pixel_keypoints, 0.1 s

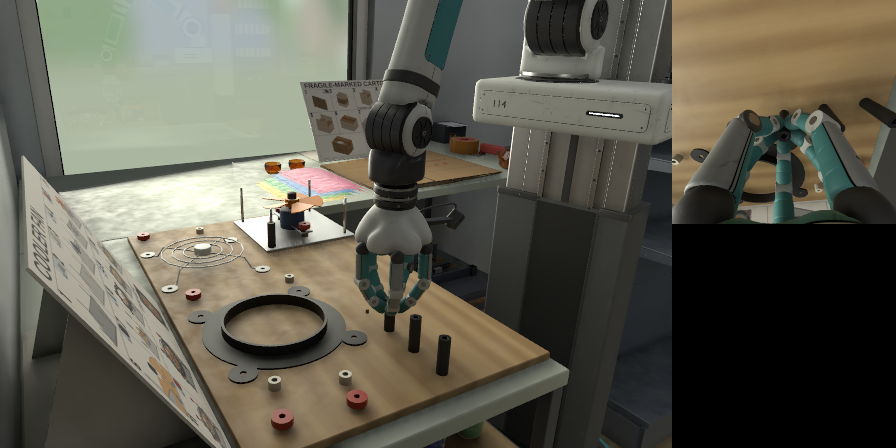R 78 113 776, -1 94 33, -56 27 -78, 10, tips 0 -13 146, 14 -5 146, 8 11 146, -8 10 146, -12 -4 146. Base. Camera 1243, 1 -94 -33

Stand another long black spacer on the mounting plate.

R557490497555602492549610502t500508496i489504494m493491493r507491494l511502494
